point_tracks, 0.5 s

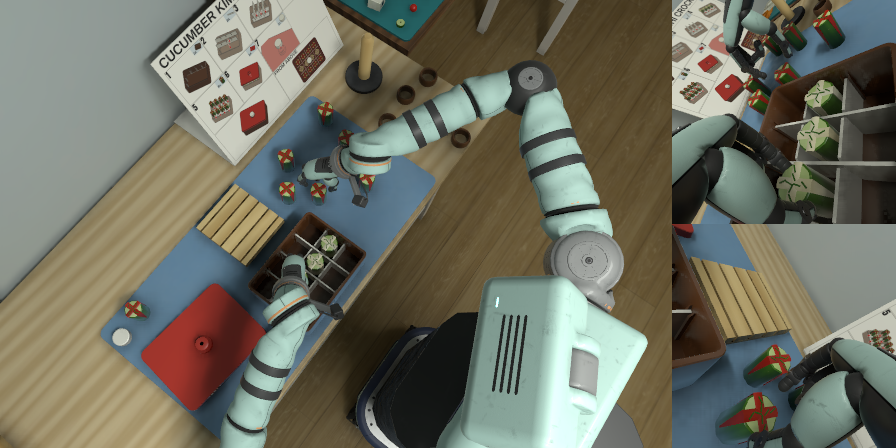R -38 -81 1102, -1 31 95, -98 -20 5, 28, tips 12 12 105, 13 67 105, 5 37 62. L -75 107 1039, -1 31 95, 13 94 -31, 19, tips 12 -17 104, 13 -60 105, 5 -37 53. Base. Camera 1105, 1 -31 -95
0: (315.9, 160.9, 0.988)
1: (328.0, 187.1, 1.100)
2: (306.1, 182.7, 1.103)
3: (0.012, 0.012, 0.105)
4: (0.013, 0.067, 0.105)
5: (0.005, 0.037, 0.062)
10: (293.7, 262.3, 0.925)
11: (298.6, 286.0, 1.033)
12: (296.4, 267.2, 1.045)
13: (0.012, -0.017, 0.104)
14: (0.013, -0.060, 0.105)
15: (0.005, -0.037, 0.053)
base: (0.000, 0.000, 0.000)

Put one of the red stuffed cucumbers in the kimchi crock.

0: (316.0, 160.8, 0.988)
1: (328.1, 187.1, 1.100)
2: (306.2, 182.7, 1.103)
3: (0.012, 0.011, 0.105)
10: (294.2, 263.6, 0.934)
11: (298.6, 283.3, 1.044)
12: (297.3, 272.1, 1.051)
13: (0.013, -0.027, 0.102)
14: (0.014, -0.051, 0.103)
